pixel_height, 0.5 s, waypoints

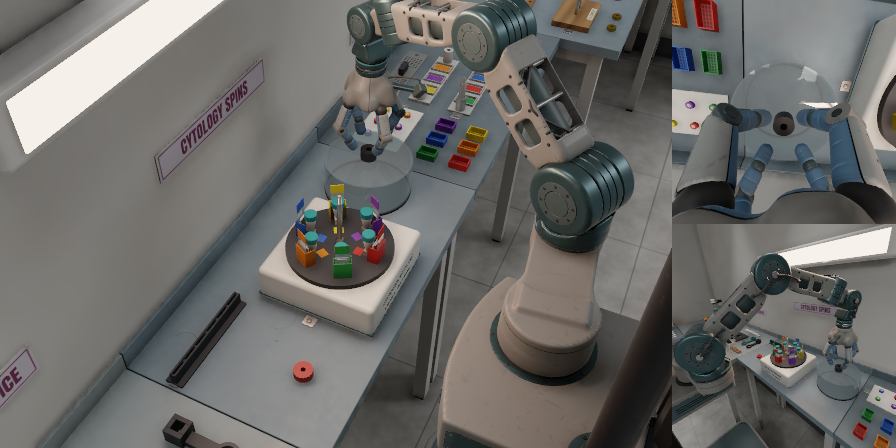R 57 921 1204, 0 100 0, -91 0 -42, 52, tips 0 -35 157, 36 0 158, 0 35 157, -36 0 157. Base. Camera 1055, -1 69 72, 100 1 0

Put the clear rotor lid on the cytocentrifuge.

R367149103500500500501t500501501i500500500m500500500r500500500 B500500500
